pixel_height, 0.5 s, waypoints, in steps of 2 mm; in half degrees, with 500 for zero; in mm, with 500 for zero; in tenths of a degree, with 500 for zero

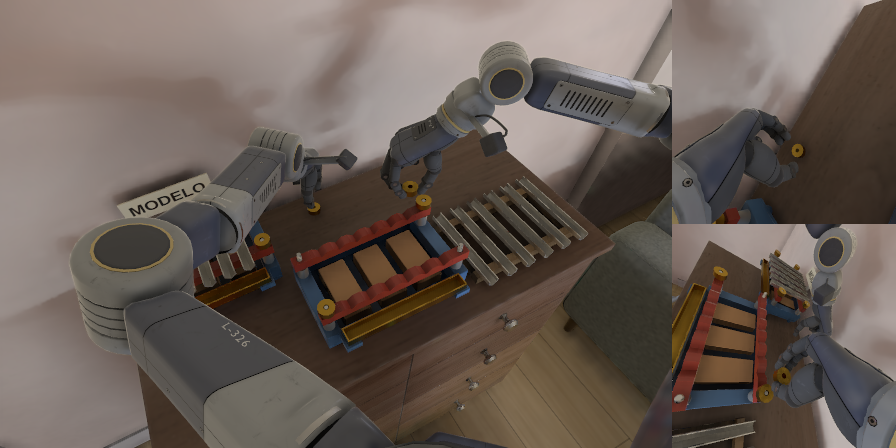R 93 533 501, 0 100 1, -100 0 1, 18, tips 16 29 124, 24 61 125, 6 64 125, -10 41 57, -22 41 51. L -91 606 569, 0 100 0, -8 0 -100, 36, tips 16 -21 124, 24 -72 125, 6 -72 125, -10 -40 66, -22 -39 60. Base. Camera 1588, -5 78 62, 100 7 0

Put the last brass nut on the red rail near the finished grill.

R458225529499472500485t501517495i499494498m500490496r500502499l500500500 L312197478500480501501t500501500i500500500m500500501r500500500l500500500 B500500500
